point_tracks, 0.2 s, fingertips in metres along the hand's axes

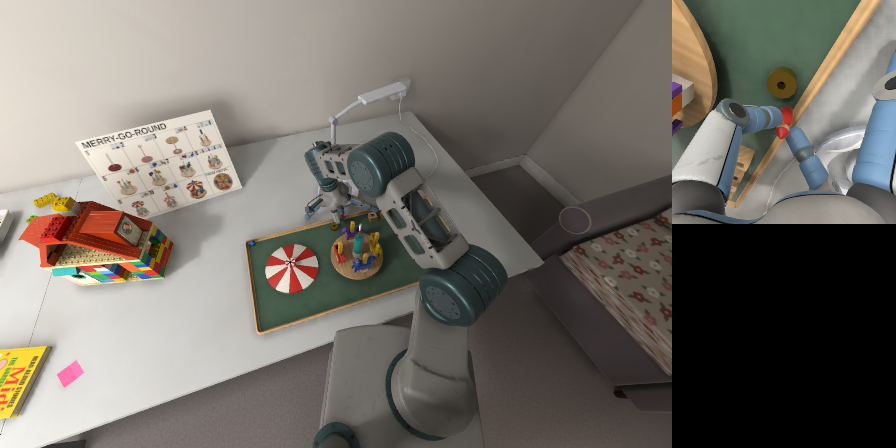R 18 -30 933, 24 57 79, 5 -82 57, 13, tips 0 -16 157, 124 0 138, 0 16 158, -124 0 138. Base. Head 8 55. Camera 1526, 0 -57 -82
0: (331.7, 192.7, 0.838)
1: (339.9, 218.2, 0.923)
2: (340.3, 211.0, 0.942)
3 thumb: (0.000, -0.016, 0.157)
4 index: (0.124, 0.000, 0.138)
5 middle: (0.000, 0.016, 0.158)
6 ring: (-0.124, 0.000, 0.138)
base: (0.000, 0.000, 0.000)
head: (0.140, 0.960)

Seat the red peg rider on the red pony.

0: (331.7, 192.7, 0.838)
1: (340.0, 216.8, 0.927)
2: (340.2, 212.4, 0.938)
3 thumb: (0.000, -0.011, 0.157)
5 middle: (0.000, 0.011, 0.158)
6 ring: (-0.124, 0.000, 0.137)
